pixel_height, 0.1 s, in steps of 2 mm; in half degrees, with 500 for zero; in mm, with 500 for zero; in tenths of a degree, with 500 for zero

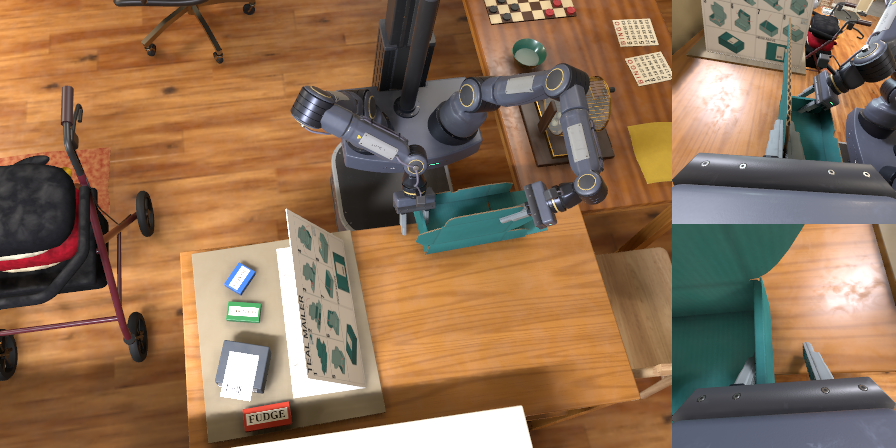R 260 1703 726, 8 83 -55, -98 -3 -19, 51. L 471 1522 684, -81 57 -11, -18 -7 98, 3. Base. Camera 2575, 2 92 40, 100 -2 0

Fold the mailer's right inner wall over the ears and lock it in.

R409232427497501504499 L503217522504505500497 B500500500
